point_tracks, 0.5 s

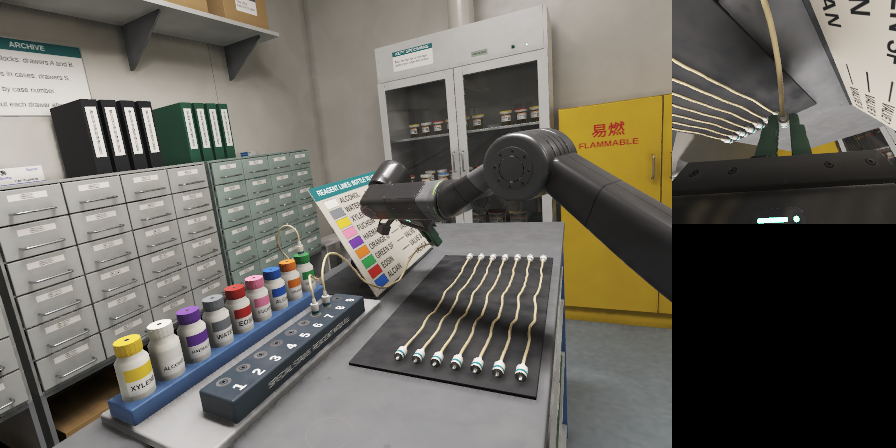R 255 41 1035, 58 64 51, -51 -21 84, 13. Base. Camera 356, -13 -97 -19
0: (410.8, 208.7, 0.974)
1: (437.6, 240.5, 1.021)
2: (428.6, 237.4, 1.049)
base: (0.000, 0.000, 0.000)

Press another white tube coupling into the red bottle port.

0: (385.2, 190.4, 0.905)
1: (403.5, 233.7, 0.951)
2: (399.7, 230.5, 0.969)
